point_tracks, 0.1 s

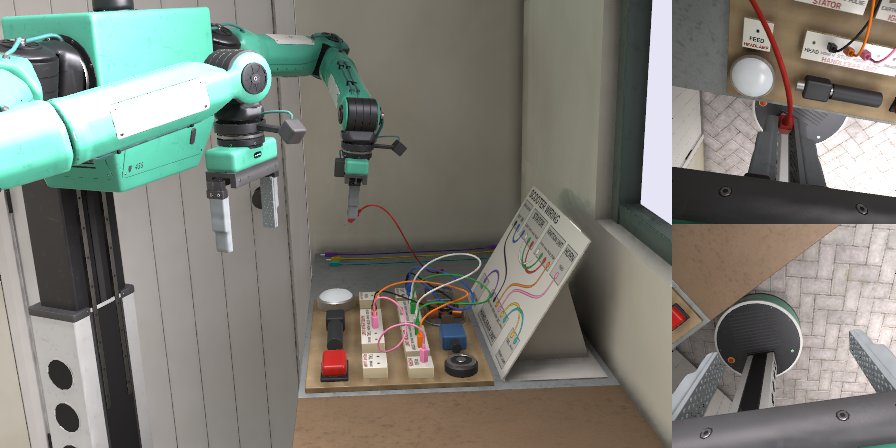R -121 9 1071, 5 96 27, -43 27 -86, 110. L 35 -26 1669, -7 96 27, 0 27 -96, 11. Base. Camera 671, -5 -96 -27
0: (240.4, 143.1, 1.038)
1: (270.8, 216.9, 1.127)
2: (221.2, 242.9, 1.015)
10: (355.6, 155.8, 1.636)
11: (351.7, 212.7, 1.654)
12: (351.4, 209.0, 1.684)
base: (0.000, 0.000, 0.000)

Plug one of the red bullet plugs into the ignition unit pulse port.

0: (240.5, 143.4, 1.037)
1: (271.0, 217.2, 1.127)
2: (221.4, 243.4, 1.014)
10: (360.7, 164.4, 1.585)
11: (367.4, 222.0, 1.607)
12: (367.0, 219.4, 1.627)
